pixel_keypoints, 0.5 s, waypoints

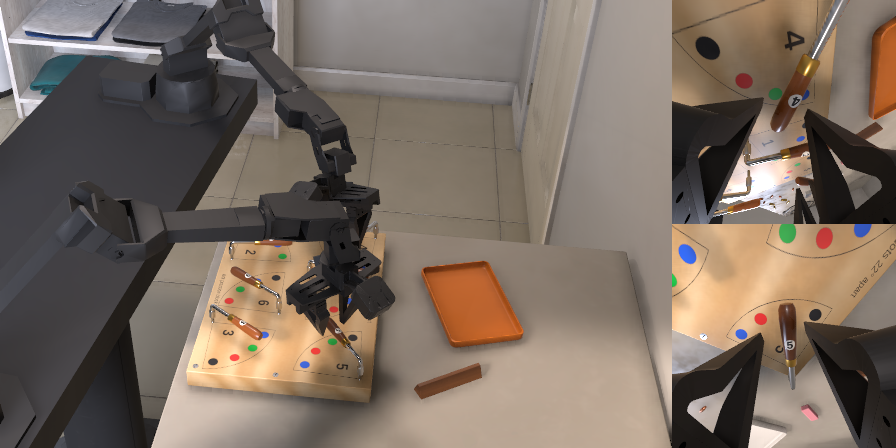R -5 153 1414, -1 78 62, 78 -39 50, 40. L 15 36 1588, 14 93 35, 81 10 -58, 40. Camera 1034, 3 -79 -61

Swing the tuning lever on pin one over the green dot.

R493481531500580535519540536 L486358483506461492478450491
